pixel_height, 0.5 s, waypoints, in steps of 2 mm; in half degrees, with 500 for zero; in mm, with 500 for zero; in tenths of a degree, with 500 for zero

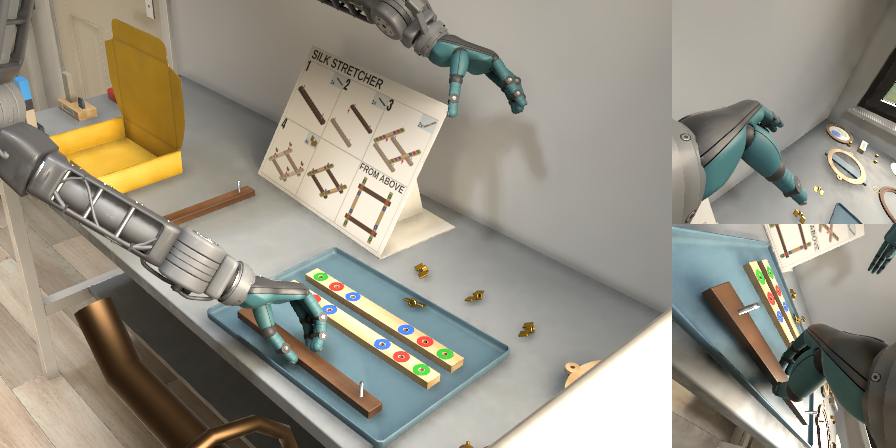R -50 772 939, 41 84 -35, 73 -7 68, 21, tips 15 27 125, 21 65 126, 4 63 125, -12 58 122. L 246 495 1217, 18 69 -70, -98 5 -21, 96, tips 15 12 123, 21 -106 124, 4 -106 125, -13 -107 122. Base. Camera 1599, 0 51 86, 100 0 0

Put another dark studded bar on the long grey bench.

R304294444500478500485t502518495i499487496m500495498r500500500 L485105552 B500500500
